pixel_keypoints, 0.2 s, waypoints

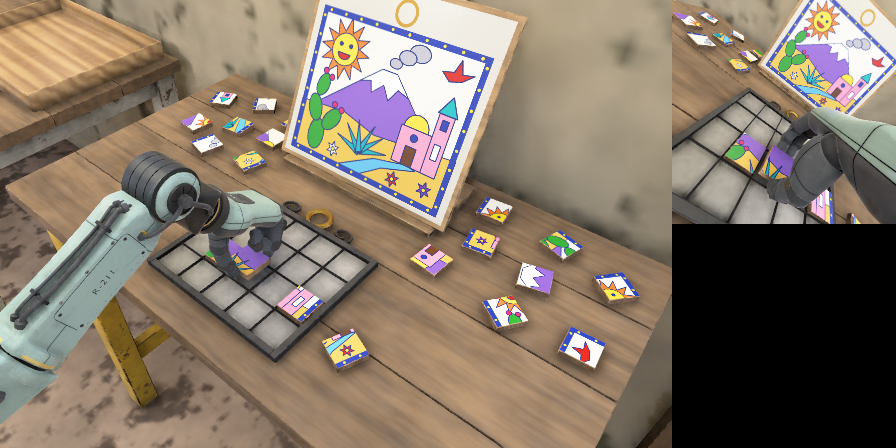R -141 52 872, 0 73 68, 64 -52 56, 47, tips 20 22 148, 31 88 150, 9 89 149, -13 52 67. Base. Camera 674, 0 -73 -68

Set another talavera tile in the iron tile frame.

R403467505401565510424538500t500506499i500497499m500497499r500500500
